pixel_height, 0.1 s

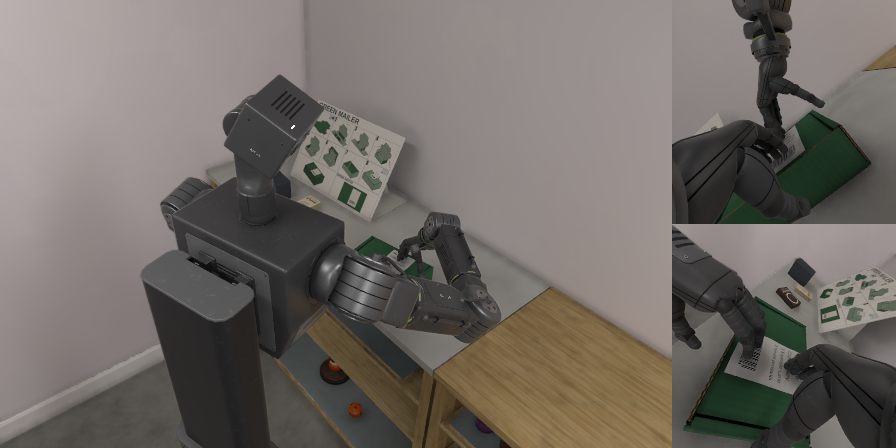R 208 971 1123, 0 99 -10, -49 9 87, 81, tips 12 -11 103, 18 88 105, 4 90 105, -10 90 102, -24 88 86. L 122 988 1088, 35 88 32, -57 47 -67, 56, tips 12 -5 104, 18 -73 106, 3 -74 105, -11 -74 102, -23 -76 91. Base. Camera 1053, 0 59 81, 100 0 0

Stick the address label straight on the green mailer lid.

R408265079498500500500t500500501i500501500m500505500r500500500l500500500 L379281056500500500501t500501500i500500500m500500500r500500500l500500500
